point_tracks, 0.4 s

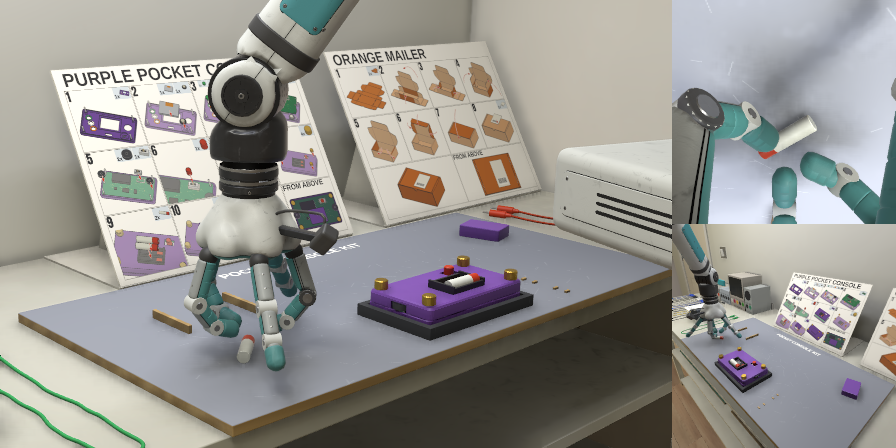R -91 112 1110, -2 97 25, -100 -3 1, 23, tips 0 -20 133, 112 -36 130, 11 16 133, -11 16 133, -112 -36 130. Base. Camera 424, 2 -97 -25
0: (247.6, 219.2, 1.080)
1: (268.1, 331.5, 1.110)
2: (226.4, 330.4, 1.110)
3: (0.000, -0.020, 0.133)
4: (0.112, -0.036, 0.130)
5: (0.011, 0.016, 0.133)
6: (-0.011, 0.016, 0.133)
7: (-0.112, -0.036, 0.130)
base: (0.000, 0.000, 0.000)

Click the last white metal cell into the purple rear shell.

0: (245.7, 222.5, 1.081)
1: (266.7, 334.5, 1.110)
2: (225.0, 333.5, 1.111)
4: (0.114, -0.037, 0.128)
7: (-0.114, -0.037, 0.128)
